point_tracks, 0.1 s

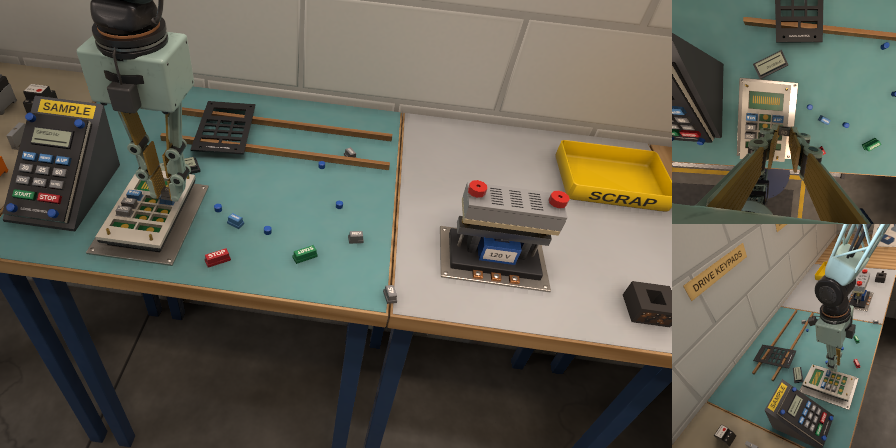R -274 -66 862, -4 71 70, 98 16 -10, 21. Camera 669, 6 -71 -70
0: (150.1, 118.4, 0.778)
1: (152.8, 179.8, 0.864)
2: (177.1, 183.6, 0.860)

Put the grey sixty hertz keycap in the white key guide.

0: (142.9, 123.6, 0.781)
1: (146.2, 184.6, 0.866)
2: (167.5, 187.5, 0.865)
